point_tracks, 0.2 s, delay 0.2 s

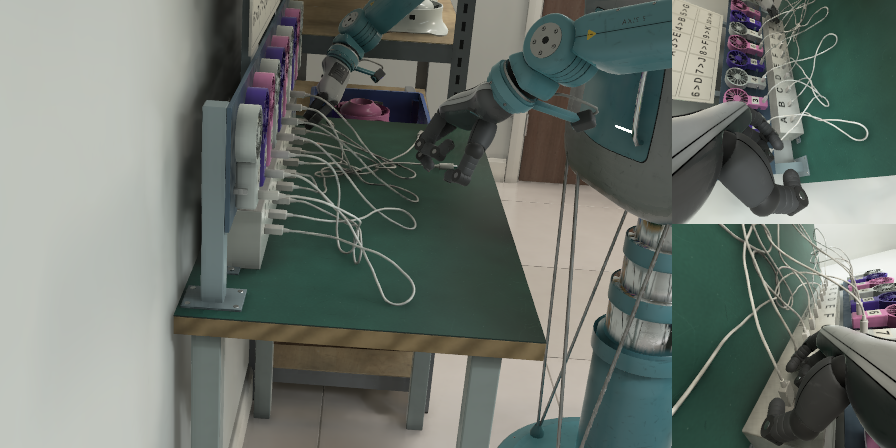R -59 -194 1908, -60 73 33, -4 38 -92, 23, tips 15 21 108, 16 74 109, 6 43 74. L 120 -57 1195, -48 87 10, 48 36 -80, 18, tips 17 -24 106, 17 -70 108, 7 -44 75. Base. Camera 605, 6 -92 -39
0: (341.5, 76.7, 1.868)
1: (305.8, 121.2, 1.928)
2: (304.3, 127.6, 1.888)
3: (0.015, 0.021, 0.108)
4: (0.016, 0.074, 0.109)
5: (0.006, 0.043, 0.074)
10: (481.3, 90.9, 1.182)
11: (441.2, 181.9, 1.180)
12: (424.1, 172.0, 1.210)
13: (0.017, -0.024, 0.106)
14: (0.017, -0.070, 0.108)
15: (0.007, -0.044, 0.075)
base: (0.000, 0.000, 0.000)

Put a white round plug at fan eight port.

0: (357.3, 69.1, 1.859)
1: (321.2, 114.3, 1.917)
2: (319.6, 119.4, 1.885)
3: (0.016, 0.025, 0.106)
4: (0.018, 0.067, 0.108)
5: (0.006, 0.044, 0.074)
10: (481.5, 90.7, 1.182)
11: (441.4, 181.7, 1.180)
12: (424.4, 171.8, 1.210)
